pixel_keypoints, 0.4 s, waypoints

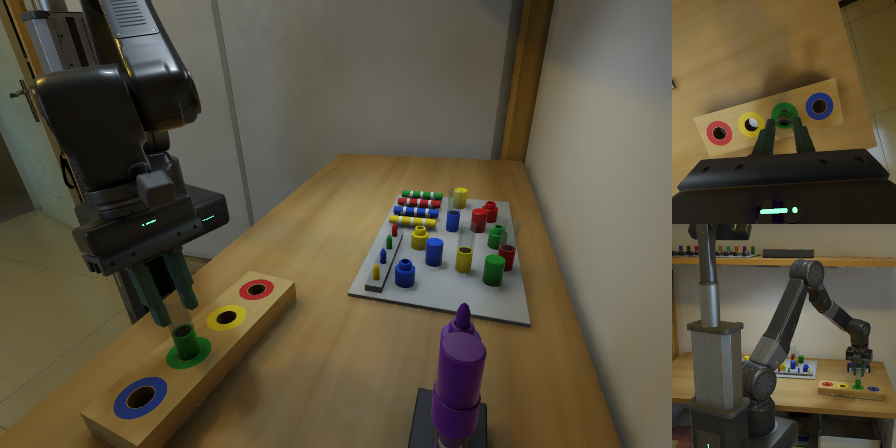R -188 96 424, 22 92 32, -59 38 -71, 25. Base. Camera 370, -5 -90 -44

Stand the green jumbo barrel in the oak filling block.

R304505524358629517328659526 B500500500
